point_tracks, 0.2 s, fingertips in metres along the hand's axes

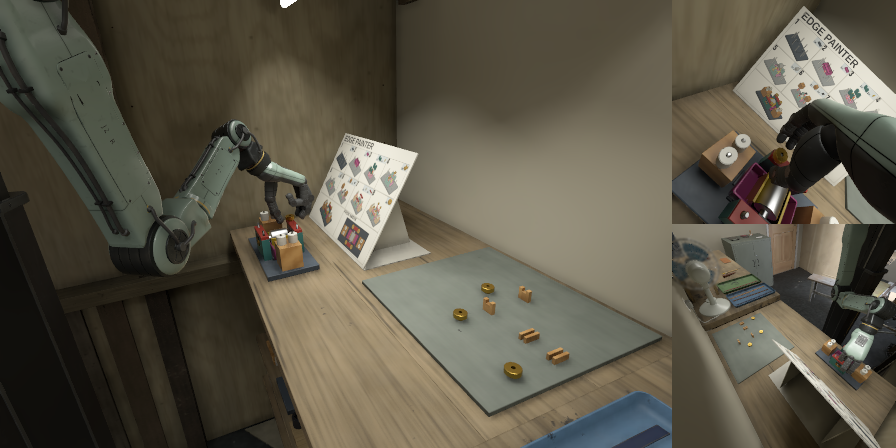R -125 -26 1039, 10 92 39, 83 -29 47, 41, tips 19 26 148, 31 86 150, 8 86 150, -13 49 79. Base. Camera 1277, -7 -93 -37
0: (282.4, 170.6, 0.993)
1: (279.0, 216.6, 1.025)
2: (298.9, 210.5, 1.053)
3 thumb: (0.019, 0.026, 0.148)
4 index: (0.031, 0.086, 0.150)
5 middle: (0.008, 0.086, 0.150)
6 ring: (-0.013, 0.049, 0.079)
base: (0.000, 0.000, 0.000)

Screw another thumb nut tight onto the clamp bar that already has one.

0: (282.1, 167.4, 0.990)
1: (278.6, 213.6, 1.022)
2: (298.7, 207.5, 1.051)
